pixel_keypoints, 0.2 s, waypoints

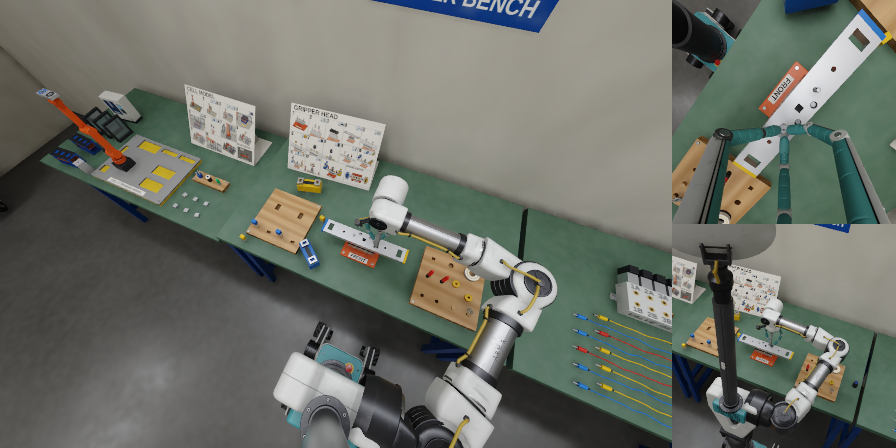R 147 57 915, 1 47 88, 24 -86 45, 10, tips 0 -12 198, 10 6 199, -9 6 199. Base. Camera 972, 0 -47 -88

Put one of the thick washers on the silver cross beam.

R544500505538529502539514507t500516494i477487489m522487490 B500500500
